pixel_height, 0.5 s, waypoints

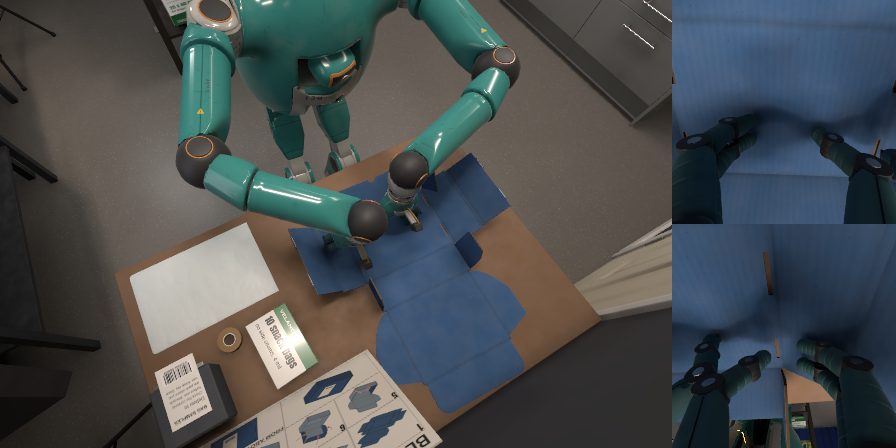R 34 767 300, -12 96 25, -91 0 -42, 27, tips 0 -23 145, 12 22 147, -12 21 147. L 151 789 345, 3 100 -4, -91 1 -41, 60, tips 0 39 146, 12 -38 147, -12 -39 146. Base. Camera 808, 1 92 40, 100 -1 0

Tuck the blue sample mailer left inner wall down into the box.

R351250050487500494501t500500500i500499499m500500500 L390226000499500501504t500506501i500501500m500503502
